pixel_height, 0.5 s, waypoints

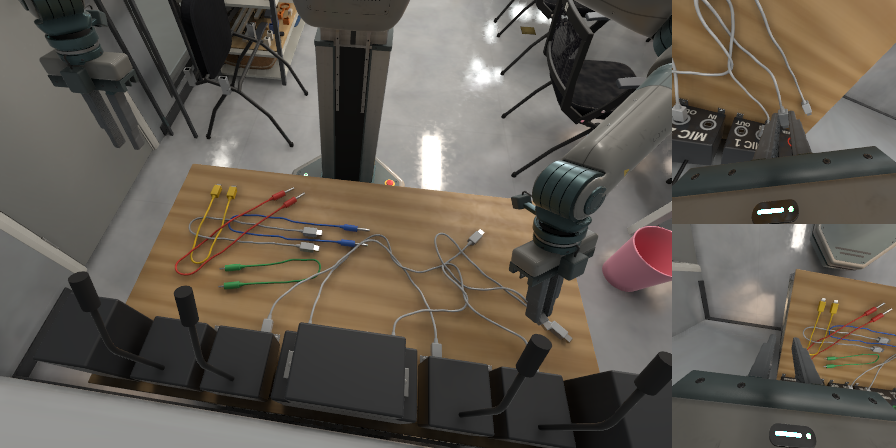R -420 488 497, -2 99 -17, 99 0 -13, 30. L 375 614 188, 18 90 -39, 91 0 42, 17. Base. Camera 693, 0 85 52, 100 0 0

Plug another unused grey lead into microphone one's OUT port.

R127140205500500500500 L505339067499562500483 B500500500
